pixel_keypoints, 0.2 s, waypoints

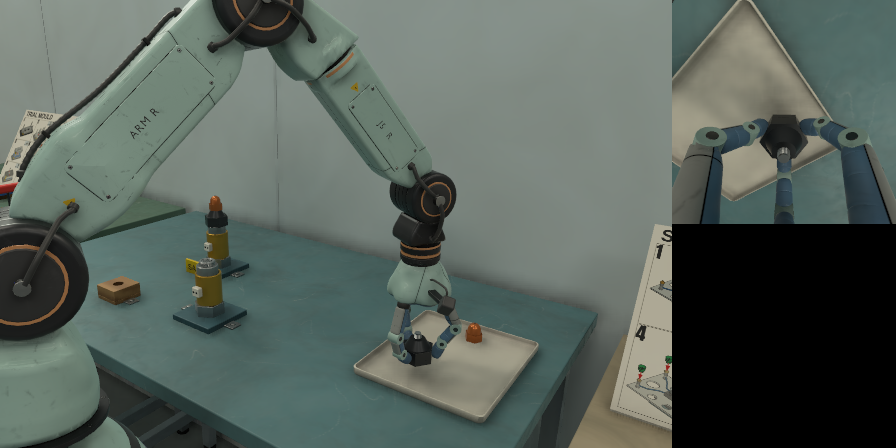R 127 195 881, 1 95 31, -97 -6 23, 40, tips 0 -28 146, 24 14 146, -24 14 146. Base. Camera 1349, 1 -95 -30

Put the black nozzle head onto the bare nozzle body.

R528519508550618523522620516t500520492i476486487m526485486 B501500500
